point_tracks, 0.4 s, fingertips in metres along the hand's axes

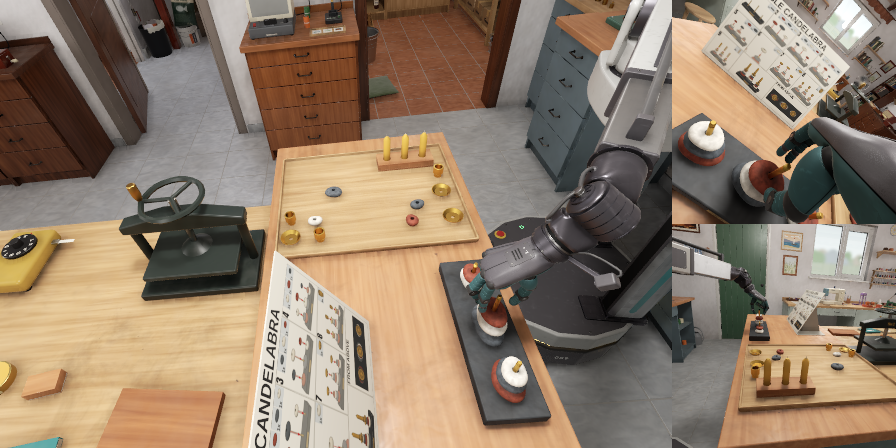R 292 141 668, 9 69 72, -100 9 4, 44, tips 15 16 122, 24 75 123, 6 74 124, -8 28 65, -17 31 56. Base. Camera 1532, -9 -69 -72
0: (512.5, 259.5, 0.582)
1: (513.1, 298.8, 0.667)
2: (477.8, 301.6, 0.669)
3 thumb: (0.015, 0.016, 0.122)
4 index: (0.024, 0.075, 0.123)
5 middle: (0.006, 0.074, 0.124)
6 ring: (-0.008, 0.028, 0.065)
7 little: (-0.017, 0.031, 0.056)
base: (0.000, 0.000, 0.000)

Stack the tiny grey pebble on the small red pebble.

0: (510.0, 216.7, 0.571)
1: (516.3, 263.9, 0.652)
2: (469.7, 263.3, 0.662)
3 thumb: (0.015, 0.010, 0.122)
4 index: (0.024, 0.085, 0.123)
5 middle: (0.006, 0.085, 0.123)
6 ring: (-0.009, 0.030, 0.073)
7 little: (-0.018, 0.032, 0.066)
